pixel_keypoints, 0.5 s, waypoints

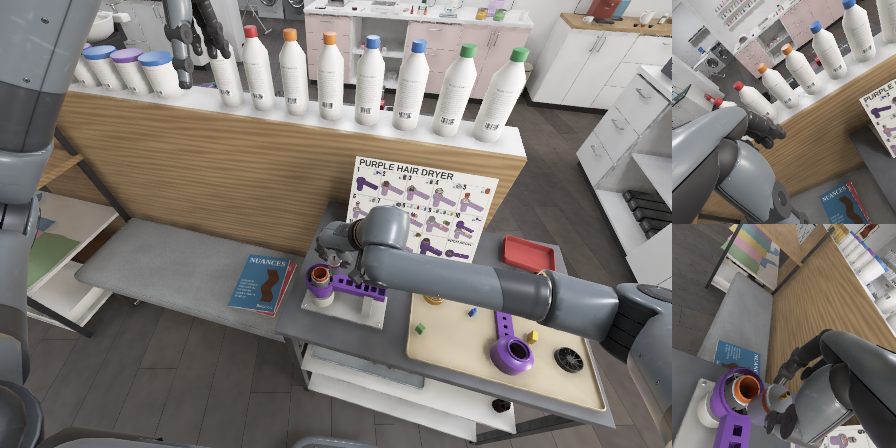R -2 83 669, 3 57 82, -81 -46 35, 15, tips 17 24 123, 25 68 125, 6 45 64, -14 42 56. L -198 -240 417, 0 66 75, -10 74 -66, 96, tips 17 13 122, 29 -106 123, 6 -107 125, -18 -107 121. Base. Camera 1624, 0 -66 -75

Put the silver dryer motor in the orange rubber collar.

R478517548485557549478552538t503517495i499483495m500500500r500500500 L331115500349282500382239500 B500500500
